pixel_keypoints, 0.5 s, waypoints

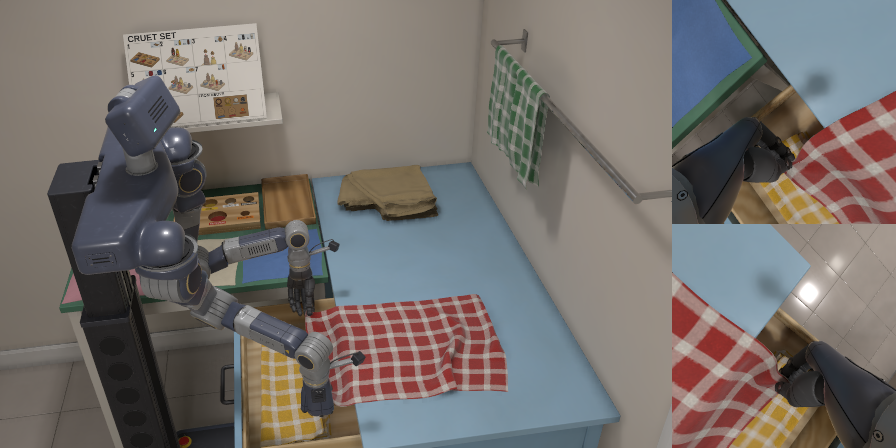R -34 434 1728, -6 19 98, 12 98 -18, 0, tips 16 45 124, 22 54 126, 5 50 124, -12 49 122, -28 51 110. L -76 252 1993, 12 98 -18, 6 -18 -98, 0, tips 14 -45 124, 22 -50 126, 5 -49 126, -13 -49 122, -29 -50 110. Base. Camera 2117, -4 -82 -57

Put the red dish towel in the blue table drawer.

R488764495484735498488783492t499465501i499531500m499534502r499535500l500535499 L468563502473623487472626517t501535500i498466499m500466499r501465500l501465500 B500500500
